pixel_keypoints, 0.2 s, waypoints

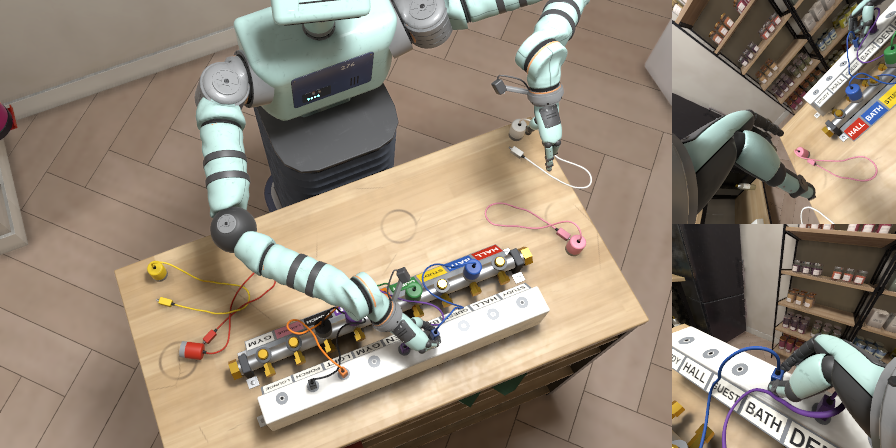R 196 220 1459, 57 8 82, 44 81 -38, 3, tips 12 28 104, 13 50 105, 5 38 53. L 404 -149 1452, 4 39 92, -37 -85 38, 52, tips 12 5 105, 13 -83 105, 6 -37 62. Base. Camera 1572, -4 -39 -92

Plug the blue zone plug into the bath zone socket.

R566669503593658502598670503t503522491i504479491m500500500 L714340500691363501710411499t500501499i500499500m500500500 B500500500
